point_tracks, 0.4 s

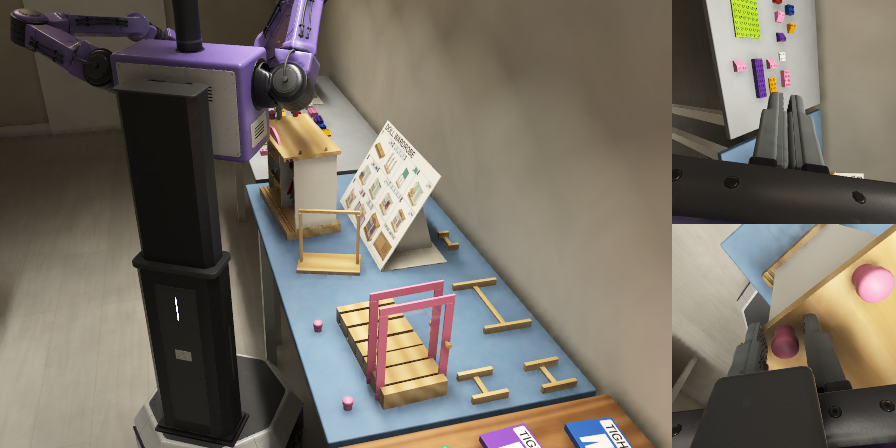R -197 -337 2015, -2 88 48, 98 10 -15, 34. L -481 -544 2156, 63 29 72, 72 -55 -41, 4. Base. Camera 962, 1 -87 -49
0: (269.9, 75.5, 1.957)
1: (262.7, 113.1, 2.019)
2: (279.7, 114.4, 2.011)
10: (159.3, 40.6, 2.070)
11: (191.7, 56.0, 2.151)
12: (187.1, 60.9, 2.161)
base: (0.000, 0.000, 0.000)

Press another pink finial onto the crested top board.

0: (269.8, 70.8, 1.949)
1: (262.6, 108.7, 2.011)
2: (279.7, 109.9, 2.003)
10: (159.3, 40.6, 2.070)
11: (192.0, 55.7, 2.150)
12: (186.8, 61.2, 2.162)
